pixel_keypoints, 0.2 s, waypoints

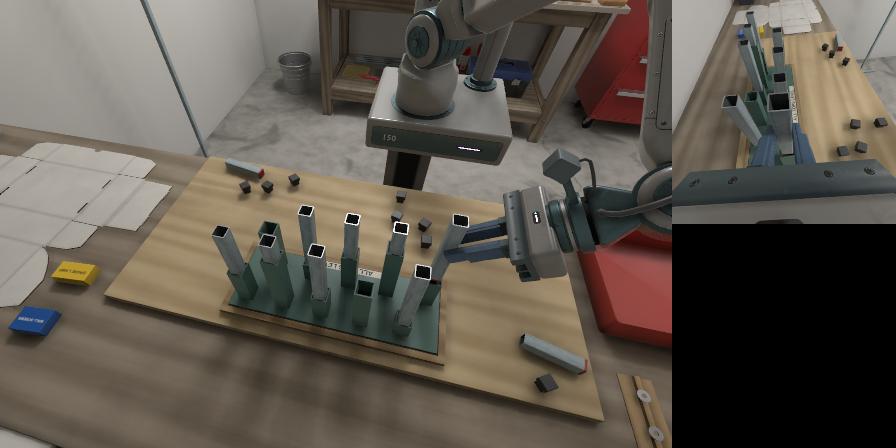R 168 32 449, -77 24 60, 24 -75 61, 20. Base. Camera 559, -1 -63 -77

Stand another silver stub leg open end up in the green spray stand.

R713509515615545526616528499 B500500500
